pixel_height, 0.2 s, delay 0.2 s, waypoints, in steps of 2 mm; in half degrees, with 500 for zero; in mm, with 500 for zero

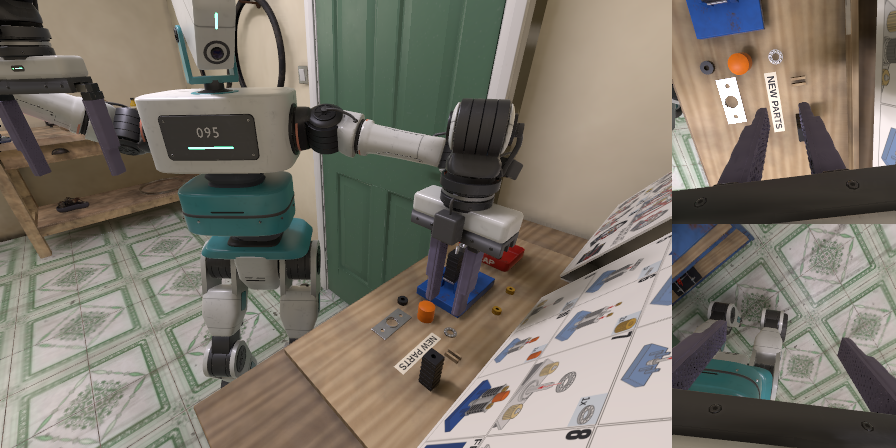R -446 151 504, 0 100 0, -100 0 6, 128. L 164 331 362, 0 100 1, 65 1 -76, 34. Camera 1309, -1 48 88, 100 2 0

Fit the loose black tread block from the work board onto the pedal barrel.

R077166579500500500500 L433339472499500499500
